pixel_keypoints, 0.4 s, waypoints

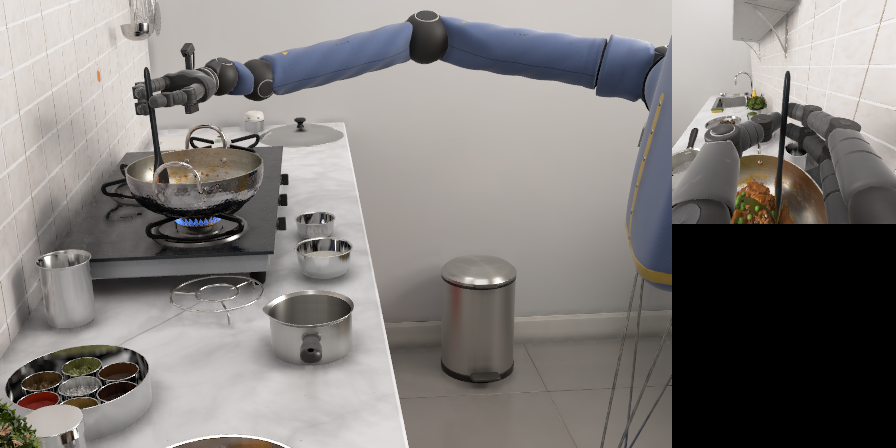R -339 -226 1676, -36 31 -88, -93 -5 37, 0, tips 0 -13 176, 15 11 177, -15 10 178. Base. Camera 658, -4 -95 -32

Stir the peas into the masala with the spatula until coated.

R376297500349316501343316500t500528485i500478489m500474486
